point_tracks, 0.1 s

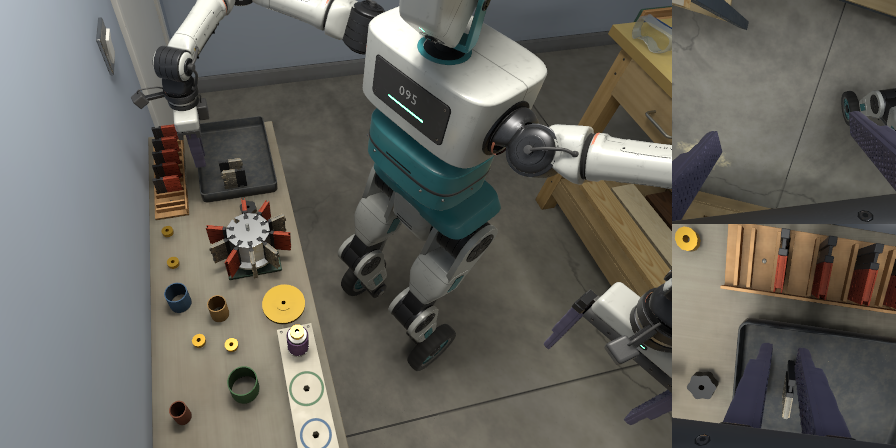R -327 -160 1159, -3 60 80, -23 -79 58, 24. L 374 221 706, -4 60 80, -62 -64 45, 128. Base. Camera 1812, 4 -60 -80
0: (187.6, 117.4, 1.063)
1: (199.1, 162.6, 1.147)
2: (197.9, 149.7, 1.172)
10: (635.5, 341.7, 0.610)
11: (550.1, 336.6, 0.740)
12: (637.2, 416.6, 0.673)
base: (0.000, 0.000, 0.000)

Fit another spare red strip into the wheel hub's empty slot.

0: (163.6, 124.6, 1.051)
1: (176.6, 169.8, 1.135)
2: (175.8, 156.6, 1.160)
10: (635.6, 341.8, 0.610)
11: (550.2, 336.6, 0.740)
12: (637.3, 416.6, 0.673)
